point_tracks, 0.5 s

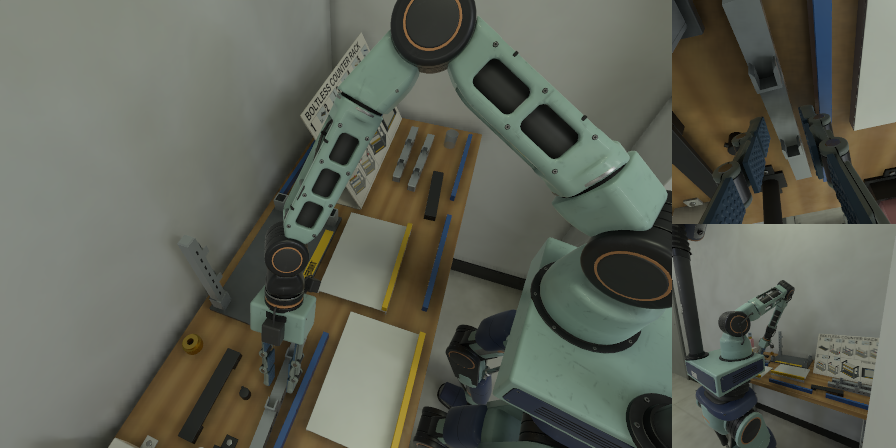R -103 285 694, -10 88 46, 95 22 -21, 33. Base. Camera 1564, -3 -62 -79
0: (281.9, 326.7, 0.640)
1: (266.8, 371.1, 0.700)
2: (292.7, 379.6, 0.689)
base: (0.000, 0.000, 0.000)

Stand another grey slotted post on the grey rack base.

0: (282.5, 333.9, 0.652)
1: (267.3, 376.5, 0.713)
2: (292.7, 385.1, 0.702)
